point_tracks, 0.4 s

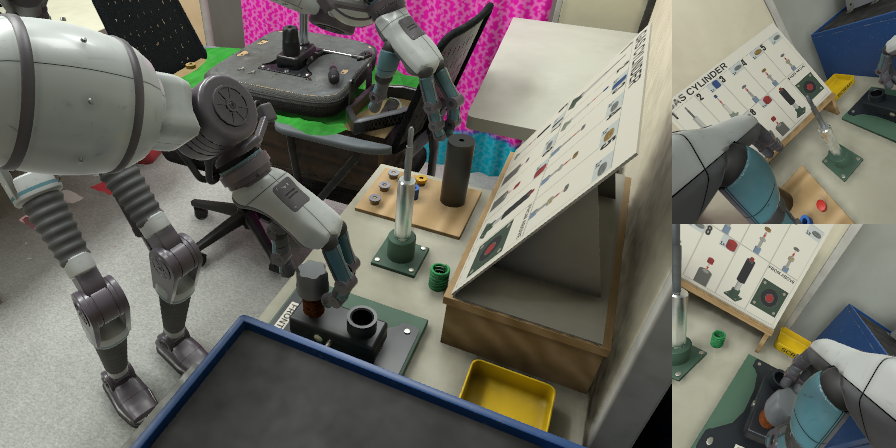R -34 74 744, 1 77 64, 85 33 -42, 60, tips 22 18 153, 29 101 154, 5 97 154. L 123 -185 927, 1 78 62, -74 -41 53, 119, tips 21 13 152, 30 -130 154, 6 -130 154. Base. Camera 637, -1 -78 -62
0: (306.0, 207.5, 0.667)
1: (286.4, 265.9, 0.760)
2: (334.8, 287.5, 0.727)
3: (0.022, 0.018, 0.153)
4: (0.029, 0.101, 0.154)
5: (0.005, 0.097, 0.154)
10: (412.2, 46.0, 0.852)
11: (375.1, 103.2, 0.964)
12: (440.9, 128.0, 0.890)
13: (0.021, 0.013, 0.152)
14: (0.030, -0.130, 0.154)
15: (0.006, -0.130, 0.154)
base: (0.000, 0.000, 0.000)

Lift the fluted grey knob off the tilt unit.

0: (307.2, 207.4, 0.670)
1: (309.0, 256.6, 0.777)
2: (313.0, 299.1, 0.713)
3: (0.022, 0.017, 0.153)
4: (0.030, 0.100, 0.154)
5: (0.006, 0.100, 0.154)
10: (412.7, 46.2, 0.853)
11: (375.5, 103.4, 0.965)
12: (441.3, 128.2, 0.891)
